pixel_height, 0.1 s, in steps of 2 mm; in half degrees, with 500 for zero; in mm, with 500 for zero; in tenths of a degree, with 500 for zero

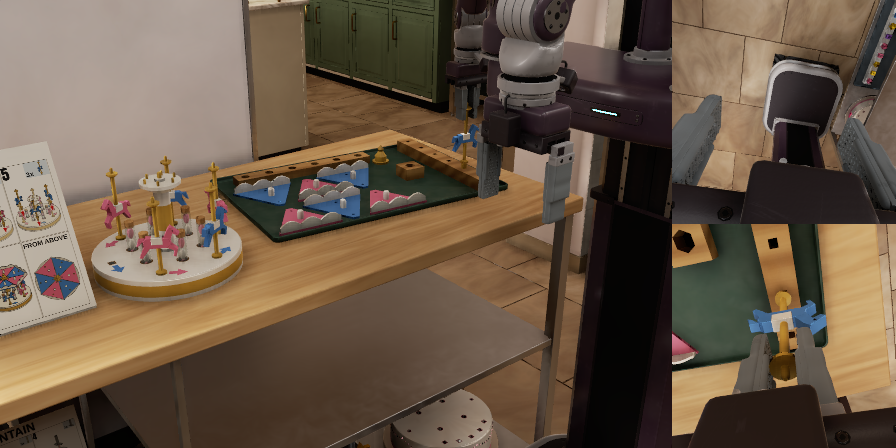R 294 499 1785, 0 100 0, 89 0 46, 21. L 217 359 892, 0 100 0, -58 0 81, 94. Base. Camera 1466, -1 40 92, 100 2 0

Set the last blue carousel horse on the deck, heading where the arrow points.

R466103495500500500491 L519198554500500500500
